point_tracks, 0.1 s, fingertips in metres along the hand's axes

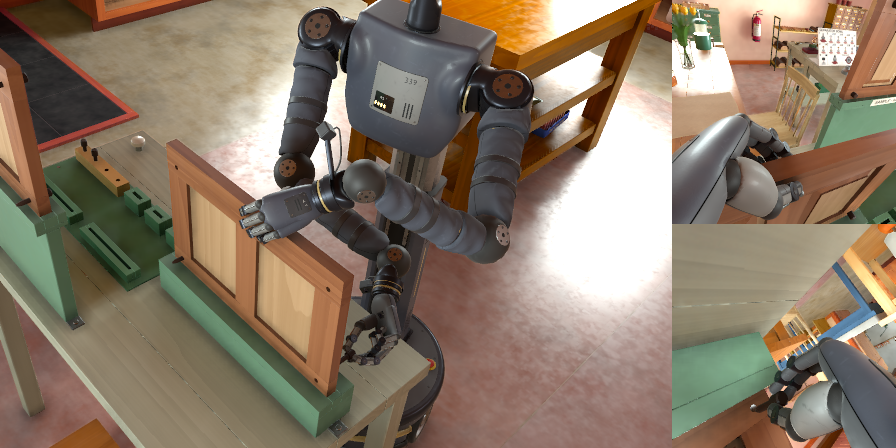R 33 256 1387, -71 42 -57, 53 85 -3, 8, tips 16 33 124, 24 56 125, 6 57 125, -10 43 56, -22 42 51. L -145 -21 1259, -56 16 82, 75 -32 57, 18, tips 17 -31 124, 22 -65 126, 4 -64 124, -13 -62 121, -26 -60 108. Base. Camera 1194, 10 -76 -65
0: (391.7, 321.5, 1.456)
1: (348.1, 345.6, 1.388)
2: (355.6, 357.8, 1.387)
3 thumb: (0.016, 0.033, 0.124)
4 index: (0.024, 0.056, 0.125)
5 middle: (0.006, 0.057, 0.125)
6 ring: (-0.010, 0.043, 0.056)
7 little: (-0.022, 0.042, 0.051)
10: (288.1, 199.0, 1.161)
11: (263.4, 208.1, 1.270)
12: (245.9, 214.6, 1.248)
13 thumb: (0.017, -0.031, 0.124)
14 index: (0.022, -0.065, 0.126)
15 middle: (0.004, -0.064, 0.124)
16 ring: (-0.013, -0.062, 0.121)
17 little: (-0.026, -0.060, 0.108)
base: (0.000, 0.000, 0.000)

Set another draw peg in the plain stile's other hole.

0: (389.2, 322.9, 1.451)
1: (346.5, 350.2, 1.384)
2: (352.0, 358.7, 1.384)
3 thumb: (0.016, 0.044, 0.121)
4 index: (0.022, 0.051, 0.124)
5 middle: (0.006, 0.051, 0.123)
7 little: (-0.021, 0.041, 0.051)
10: (287.5, 199.6, 1.162)
11: (259.6, 210.0, 1.267)
12: (248.9, 214.1, 1.253)
13 thumb: (0.019, -0.063, 0.110)
14 index: (0.021, -0.049, 0.121)
15 middle: (0.004, -0.053, 0.120)
16 ring: (-0.012, -0.059, 0.120)
17 little: (-0.026, -0.059, 0.108)
